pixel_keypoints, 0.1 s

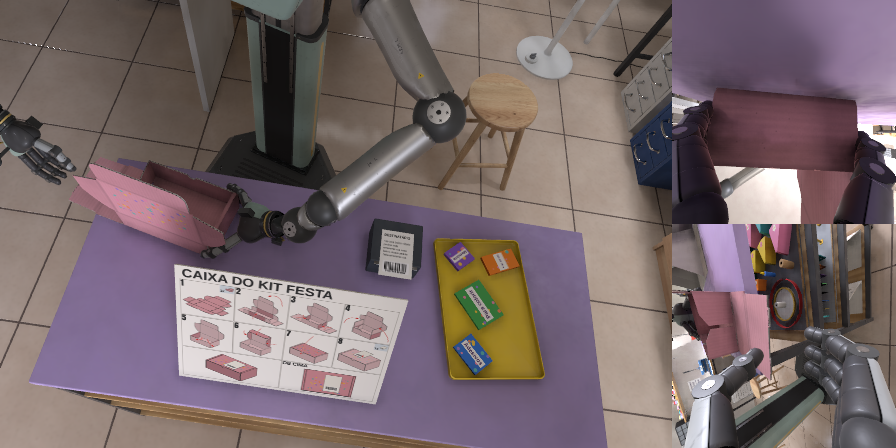R -672 -135 1185, 62 62 48, -70 18 69, 48, tips 0 -33 145, 23 32 147, 0 32 147, -23 31 147. L -274 -4 1133, -85 -3 53, -31 84 -45, 126, tips 0 86 138, 23 -80 143, 0 -84 140, -23 -88 137. Base. Camera 1899, 10 -44 -89

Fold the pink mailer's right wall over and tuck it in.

R198383536245427535237437530t500500500i500499500m500500500r500499500 L422499503371537502396460502t500478509i500515506m500513506r500504502
